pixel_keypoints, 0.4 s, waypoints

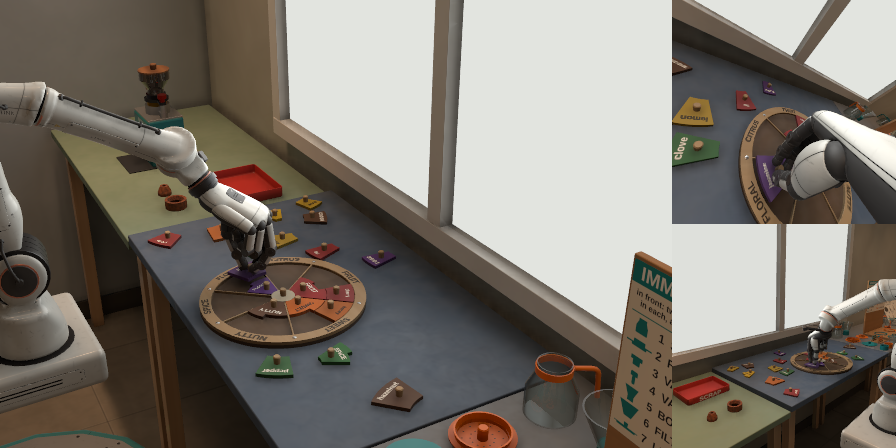R -187 83 1834, 2 90 43, 99 5 -14, 4, tips 22 53 177, 34 78 178, 9 78 178, -14 60 81, -31 59 74. Base. Camera 1696, -1 -90 -43

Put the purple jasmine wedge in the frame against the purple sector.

R411485502410560502417561502t500505498i499497499m500498499r500500500l500500500 B500500500
